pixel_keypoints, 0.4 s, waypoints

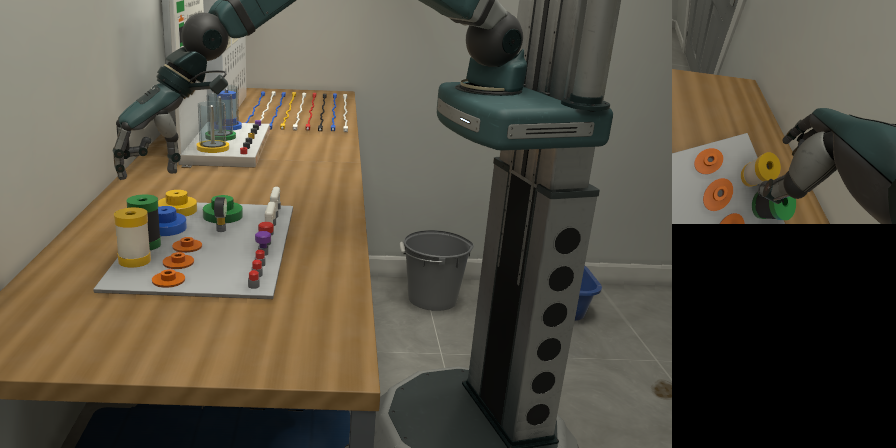R -312 -91 1120, -3 93 37, -88 15 -46, 44, tips 15 6 124, 15 87 125, 6 44 74. Base. Camera 518, 3 -93 -37

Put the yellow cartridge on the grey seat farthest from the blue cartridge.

R306307502333411503291418501t500500500i500500500m500500500 B508500511
